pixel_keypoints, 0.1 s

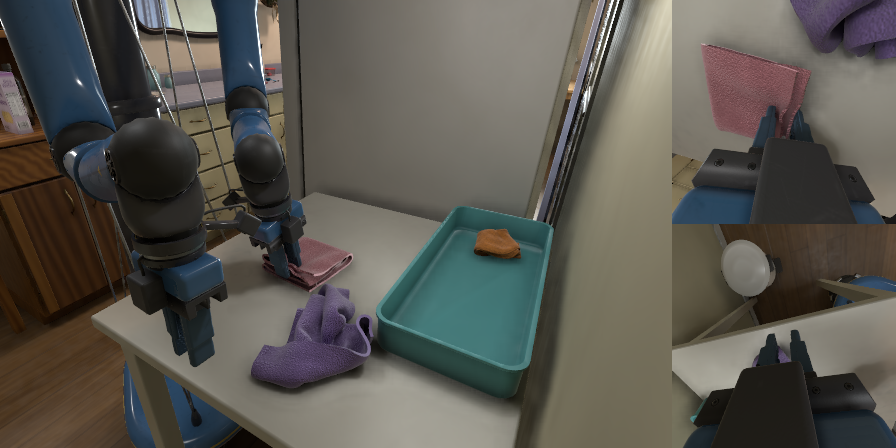R -168 143 438, 1 91 41, -81 -24 54, 20. L -90 77 705, 12 80 59, -57 54 -61, 24. Base. Camera 1218, 0 -89 -45

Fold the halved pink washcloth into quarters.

L434469481440561479456540480 B500500500
